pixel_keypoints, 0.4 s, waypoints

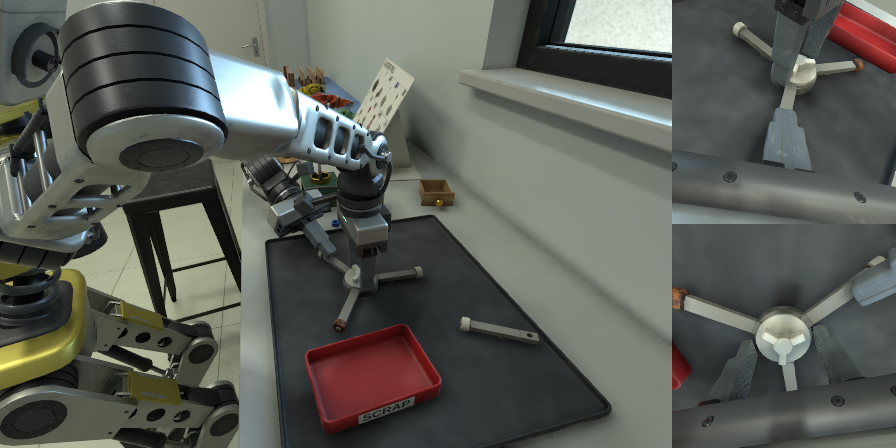R 41 78 577, 4 84 53, -25 -51 82, 58. L -14 49 638, 61 75 -25, -72 40 -57, 0. Base. Camera 414, -4 -84 -53

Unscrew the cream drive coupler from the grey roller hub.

R522479494518581527527561464 L456473506487549512495542511
